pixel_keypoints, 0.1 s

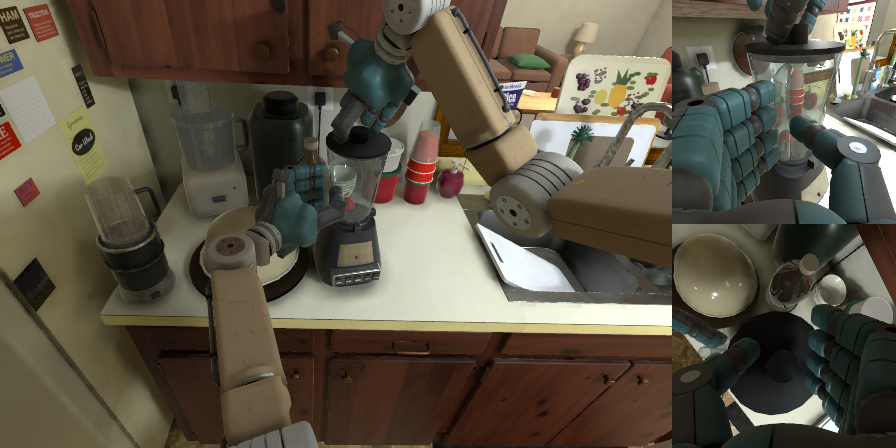R 36 -212 728, -29 39 87, 55 -68 49, 55, tips 0 -42 180, 43 39 184, 14 39 184, -14 39 184, -43 39 184. L -22 -68 735, 52 -49 70, 85 36 -38, 11, tips 0 19 180, 43 -18 183, 14 -18 183, -14 -18 183, -43 -18 183. Camera 699, 5 -78 -62

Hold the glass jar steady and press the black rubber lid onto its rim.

R539286505505366502526334506t500500500i500500500m500500500r500500500l500500500 L454491500493453503484448497t500495499i500502499m500502499r500502499l500504499
